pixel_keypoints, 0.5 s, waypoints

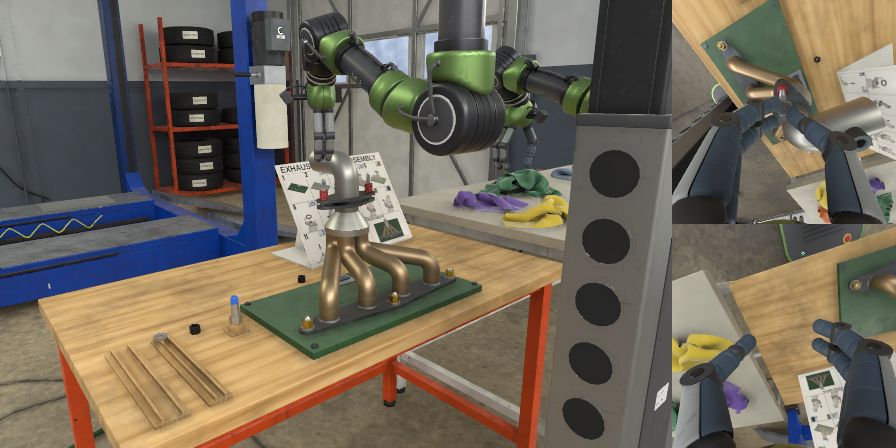R 444 -153 1235, 1 97 25, -88 13 -45, 62, tips 0 -40 145, 12 39 146, -12 39 147. L -29 -152 1050, 1 96 28, -14 -27 95, 6, tips 0 11 146, 12 -12 148, -12 -13 147. Base. Camera 453, -1 -97 -25

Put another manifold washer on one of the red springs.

R681333500689405502664409499t500500500i500500500 L485320506486405504487408509t500491496i500510496m500507498 B500500500
